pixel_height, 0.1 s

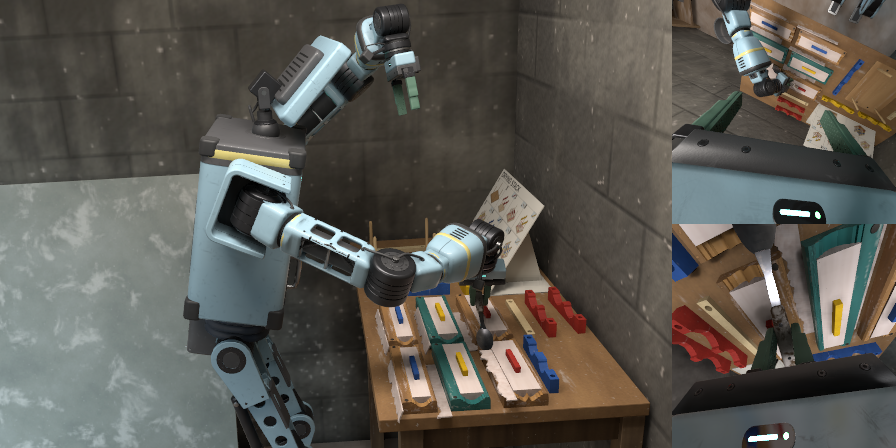R 325 779 1657, 2 94 35, -100 0 5, 21. L 158 288 1703, 15 96 -24, -17 26 95, 110. Base. Camera 877, -2 32 95, 100 5 0

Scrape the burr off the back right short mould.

R477300098500500500479 L407106589 B500500500
